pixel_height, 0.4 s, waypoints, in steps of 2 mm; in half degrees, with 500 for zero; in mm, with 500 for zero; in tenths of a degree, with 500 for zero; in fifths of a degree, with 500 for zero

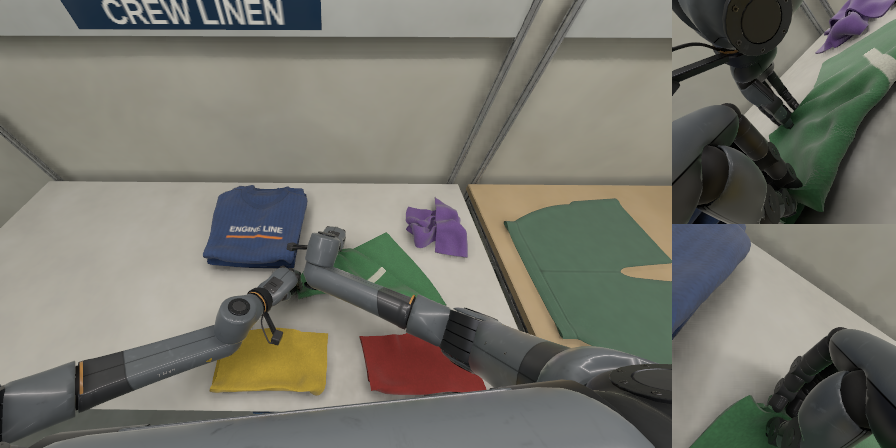R -20 699 440, 0 100 5, 27 -4 96, 6, tips 18 37 121, 24 56 123, 6 62 123, -14 58 121. L -113 683 299, 17 95 28, -48 33 -82, 0, tips 12 -40 123, 24 -51 125, 6 -56 127, -13 -48 121. Base. Head -5 52. Camera 1536, 0 79 62, 100 0 0

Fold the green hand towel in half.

R329250415499500500504t499495502i500499501m500497500r500494499 L296287426500500500500t510460477i498526486m500517491r499499500 B500500500
